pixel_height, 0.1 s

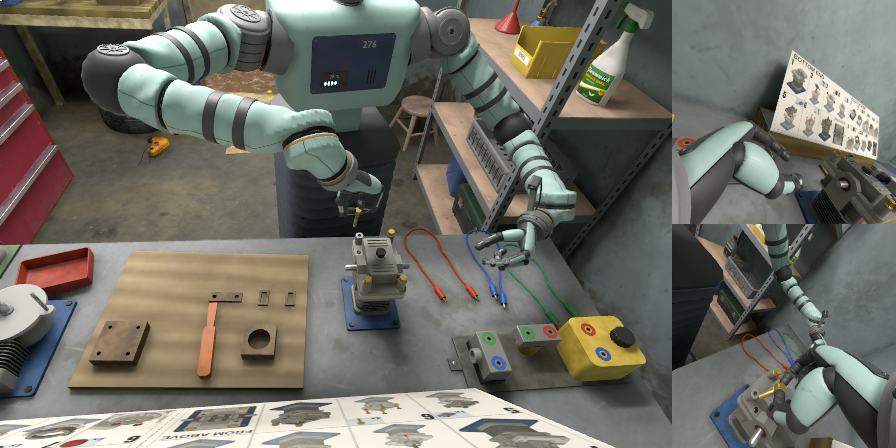R 69 459 467, -1 100 0, 96 1 28, 3, tips 15 27 90, 15 48 92, 6 37 53. L 314 521 439, -96 26 -8, -9 0 100, 12, tips 13 -22 104, 13 -56 105, 5 -37 62. Base. Camera 678, 4 72 69, 100 -6 0

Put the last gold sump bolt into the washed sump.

R362218204500492500498t501506498i501494497m500500500 L484253157500500500501t500500500i500500500m500500500 B500500500
